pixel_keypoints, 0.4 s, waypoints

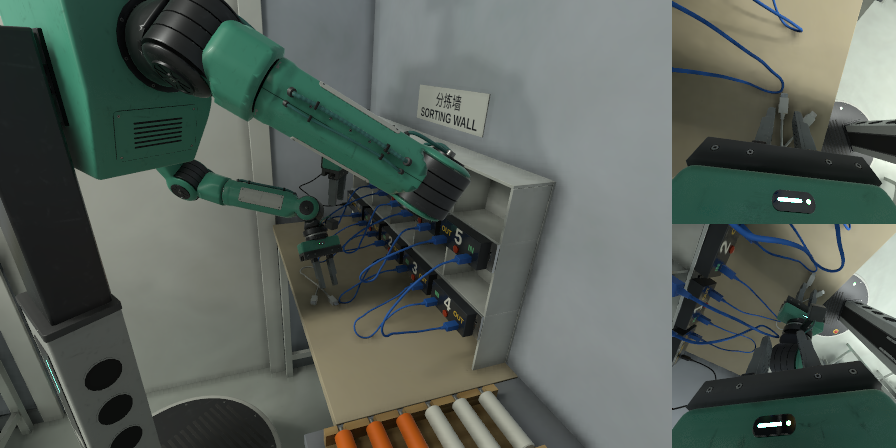R 0 -69 965, -9 89 44, -40 38 -83, 38. L -21 159 987, 25 96 -13, -89 18 -42, 26. Base. Camera 605, 1 -91 -42

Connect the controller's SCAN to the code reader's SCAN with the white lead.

R503394500 L483545495488613496502604499 B500500500
